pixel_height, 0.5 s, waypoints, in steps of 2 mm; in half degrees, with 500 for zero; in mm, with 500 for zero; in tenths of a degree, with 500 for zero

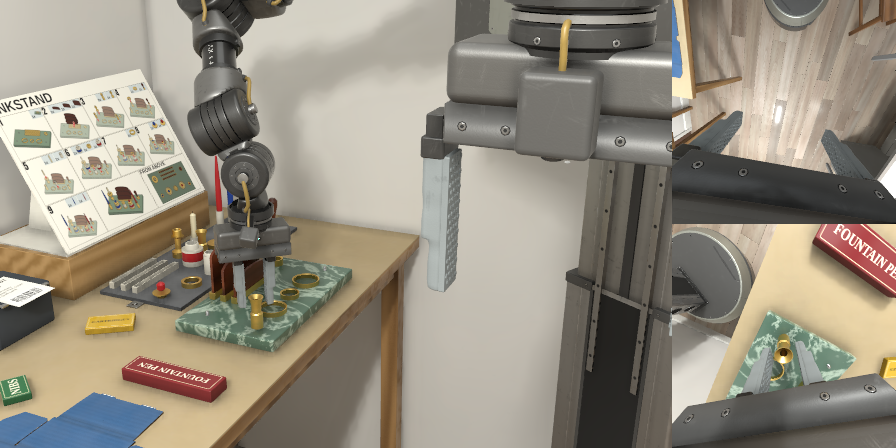R -134 520 1100, 0 100 0, -96 0 -29, 33. L 110 164 358, 0 100 0, 89 1 -45, 110. Base. Camera 1398, 0 34 94, 100 1 0

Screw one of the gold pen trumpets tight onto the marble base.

R255296439500439500500 L554285616 B500500500
